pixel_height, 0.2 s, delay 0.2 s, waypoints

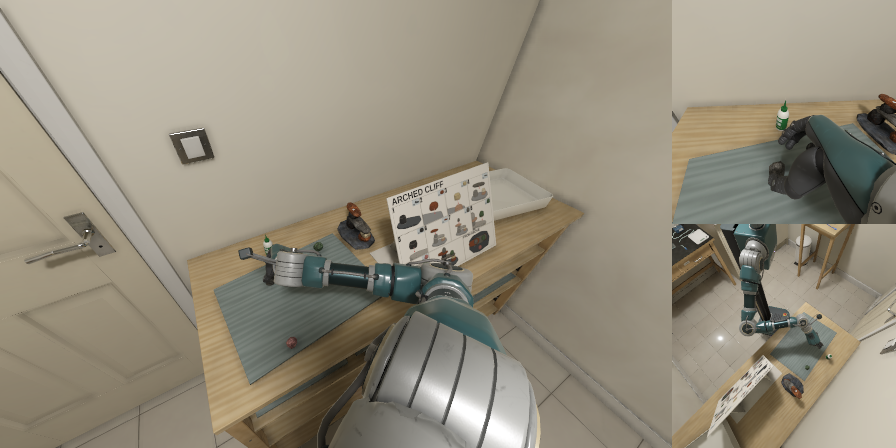R -202 601 476, -48 87 8, 4 -7 100, 47, tips 15 16 124, 24 78 125, 6 78 125, -10 41 66, -22 39 60. Base. Head -57 41. Camera 671, 0 66 75, 100 0 0

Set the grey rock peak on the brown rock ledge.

R267269067500500500499t500501500i500499500m500499500r500500500l500500500 B500500500 E501500
